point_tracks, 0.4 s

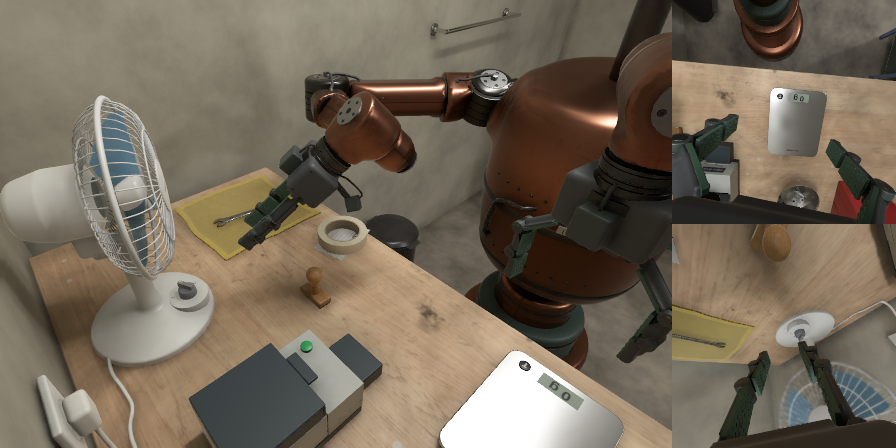R -145 6 678, -71 57 41, 2 60 -80, 52. L 279 105 472, 1 80 61, 52 51 -68, 138. Camera 565, -1 -80 -60
0: (298.8, 184.7, 0.629)
1: (255.9, 214.6, 0.707)
2: (250.0, 239.3, 0.650)
10: (603.3, 232.6, 0.399)
11: (629.7, 357.3, 0.418)
12: (509.2, 270.3, 0.526)

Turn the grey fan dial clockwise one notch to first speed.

0: (304.1, 179.9, 0.631)
1: (261.6, 210.4, 0.710)
2: (256.0, 234.7, 0.653)
10: (602.7, 232.9, 0.399)
11: (629.2, 357.6, 0.418)
12: (508.8, 270.6, 0.526)
